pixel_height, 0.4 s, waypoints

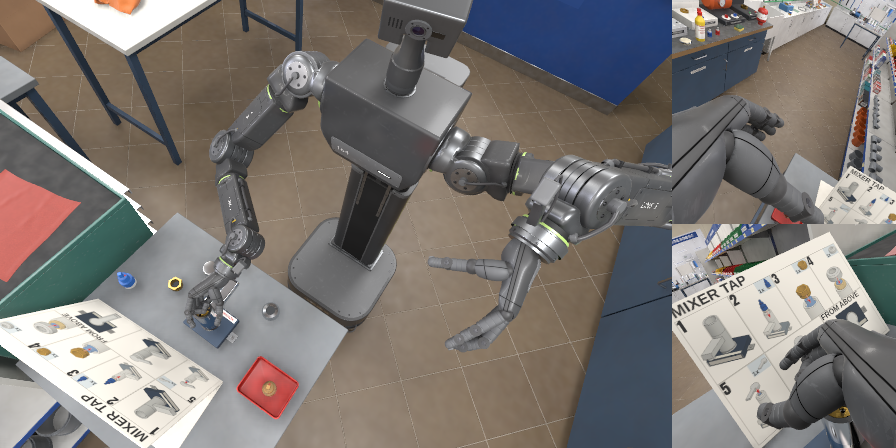R -204 859 193, 9 50 -86, -99 -1 -11, 25, tips 13 13 105, 13 65 105, 5 37 62, -8 34 55, -18 33 50. L 181 420 127, -84 54 -4, -18 -21 96, 81, tips 13 10 103, 18 -89 104, 3 -89 105, -11 -90 102, -24 -88 86. Base. Camera 1049, 10 88 47, 99 -11 0

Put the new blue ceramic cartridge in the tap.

R160278136494523499501t500501500i500500500m500500500r500500500l501500499 L443300628500500500500 B500500500
